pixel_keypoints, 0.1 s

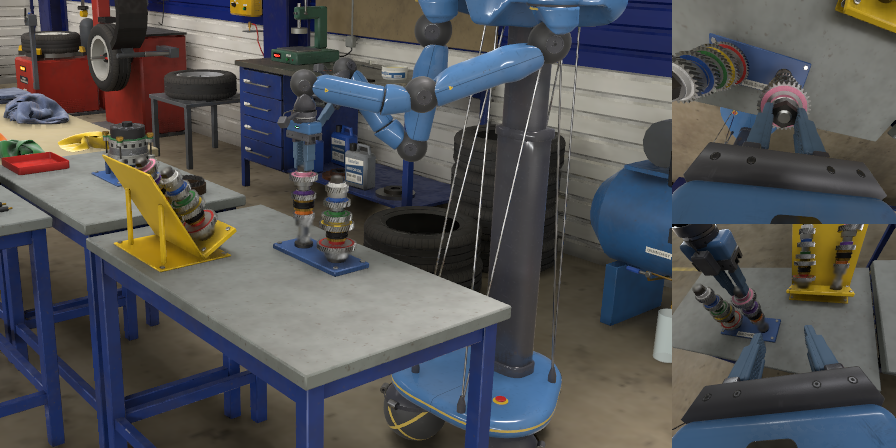R -71 -314 2632, -45 76 -48, -84 -17 52, 55. L -88 -163 2419, -1 95 30, -68 -23 70, 31. Base. Camera 815, 1 -95 -30

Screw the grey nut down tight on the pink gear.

R493302500 L467346500459407503475414497 B500500500
